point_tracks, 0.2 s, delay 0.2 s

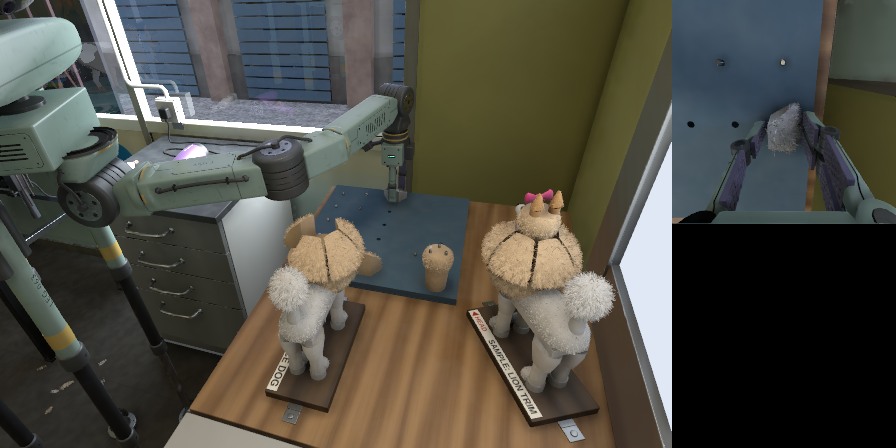R 157 -90 1131, 8 82 57, 31 -56 76, 47. Base. Camera 631, -7 -82 -57
0: (394.1, 148.1, 1.063)
1: (391.3, 195.7, 1.106)
2: (396.4, 183.1, 1.157)
base: (0.000, 0.000, 0.000)

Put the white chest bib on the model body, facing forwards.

0: (394.1, 148.1, 1.063)
1: (392.0, 194.1, 1.112)
2: (395.8, 184.7, 1.150)
